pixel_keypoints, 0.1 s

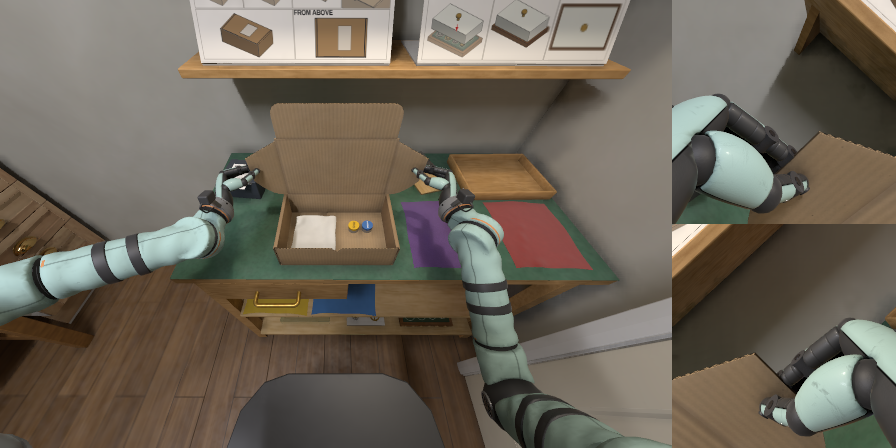R 195 -130 535, -76 -51 40, 65 -60 46, 0, tips 12 34 104, 16 43 105, 3 45 106. L -196 -129 535, 75 -52 40, 66 59 -46, 0, tips 13 -33 104, 18 -43 106, 4 -45 105. Base. Head 0 43. Camera 537, 0 -62 -79

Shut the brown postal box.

R626459479576423492580418491t504517493i501486493m500492496 L372461479423424491418418490t502482492i498516493m501505497 B500500500 E499500
